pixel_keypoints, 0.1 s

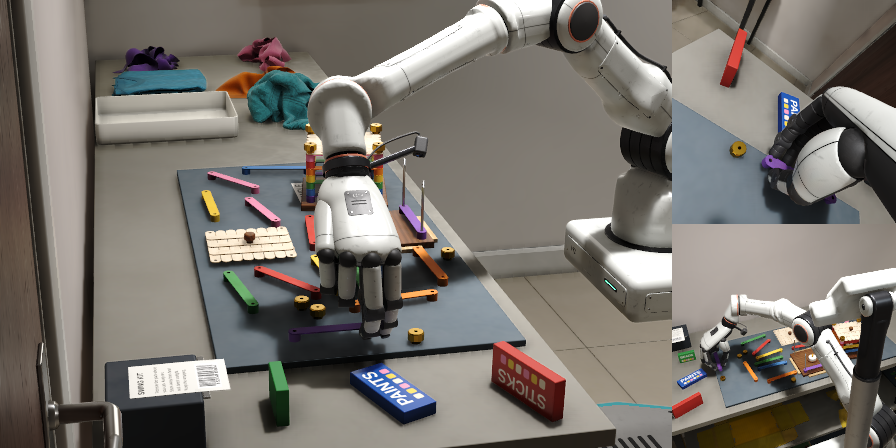R 50 130 1510, 0 93 37, 18 37 -91, 11, tips 21 49 176, 34 81 178, 9 82 177, -14 58 82, -30 58 74. Base. Camera 711, 0 -93 -36

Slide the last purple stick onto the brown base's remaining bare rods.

R533481522531598518531607524t502519494i498491497m499491496r499501498l500501499 B500500500
